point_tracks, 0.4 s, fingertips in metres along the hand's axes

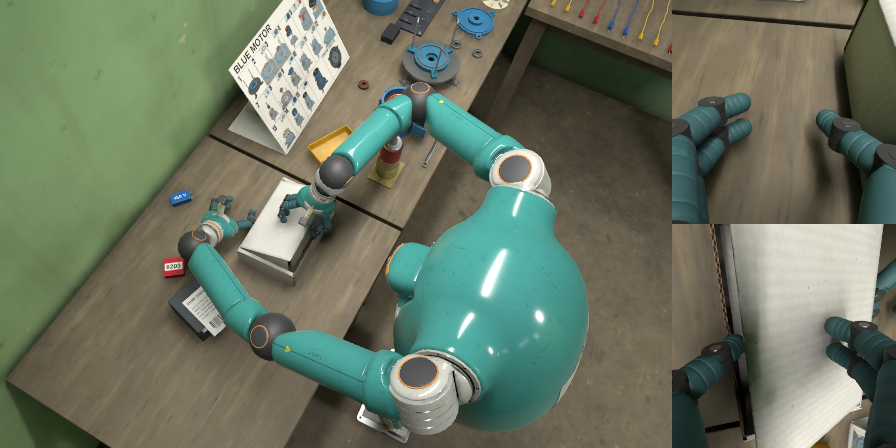R -87 -1 1325, -37 46 80, -86 -51 -11, 64, tips 0 -40 145, 12 40 146, -12 42 146. L -255 -40 1417, 27 -39 88, 92 39 -11, 51, tips 0 35 145, 12 -34 147, -12 -34 146. Base. Camera 2086, 5 -46 -89
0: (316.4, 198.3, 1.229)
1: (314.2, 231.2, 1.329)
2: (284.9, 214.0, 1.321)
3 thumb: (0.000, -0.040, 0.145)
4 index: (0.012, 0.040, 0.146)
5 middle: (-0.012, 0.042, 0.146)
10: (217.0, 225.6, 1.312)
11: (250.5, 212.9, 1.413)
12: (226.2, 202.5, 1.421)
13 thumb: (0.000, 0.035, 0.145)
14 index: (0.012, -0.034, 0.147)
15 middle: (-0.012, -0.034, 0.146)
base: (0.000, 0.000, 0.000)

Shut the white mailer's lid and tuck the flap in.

0: (312.0, 197.3, 1.230)
1: (318.1, 232.6, 1.326)
2: (287.4, 217.4, 1.330)
3 thumb: (0.000, -0.041, 0.145)
4 index: (0.012, 0.043, 0.146)
5 middle: (-0.012, 0.040, 0.147)
10: (217.1, 225.6, 1.312)
11: (250.9, 213.1, 1.413)
12: (225.8, 202.3, 1.422)
13 thumb: (0.000, 0.037, 0.145)
